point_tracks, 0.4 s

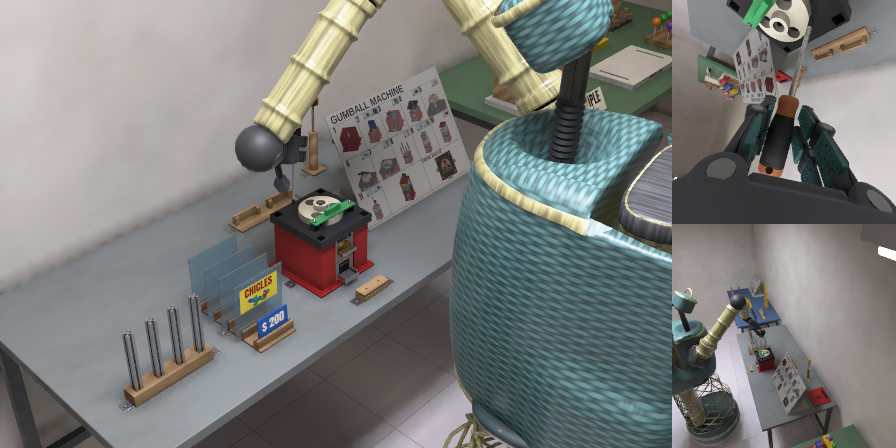R -92 -158 1785, 20 -10 97, -97 -12 19, 32. Base. Camera 1191, 0 -83 -55
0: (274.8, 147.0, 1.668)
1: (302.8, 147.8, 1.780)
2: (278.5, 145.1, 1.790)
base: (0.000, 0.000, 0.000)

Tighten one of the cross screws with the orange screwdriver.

0: (285.3, 162.3, 1.654)
1: (320.3, 157.2, 1.756)
2: (301.6, 153.3, 1.770)
